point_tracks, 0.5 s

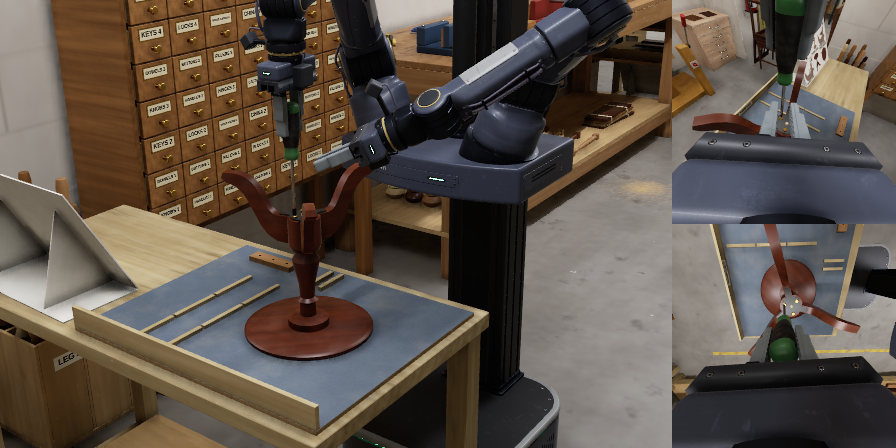R -82 -171 1597, 3 93 37, 56 -32 76, 31. L -23 -109 1613, -88 35 31, 18 -37 91, 16. Base. Camera 848, -3 -93 -37
0: (285.4, 58.3, 1.552)
1: (279.8, 129.5, 1.578)
2: (297.2, 122.5, 1.616)
10: (382.5, 136.0, 1.575)
11: (323.9, 158.7, 1.629)
12: (320.1, 164.8, 1.596)
base: (0.000, 0.000, 0.000)

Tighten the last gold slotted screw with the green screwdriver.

0: (285.7, 59.8, 1.554)
1: (284.6, 128.7, 1.591)
2: (293.2, 126.2, 1.605)
10: (382.4, 135.9, 1.575)
11: (323.9, 158.7, 1.629)
12: (320.1, 164.9, 1.596)
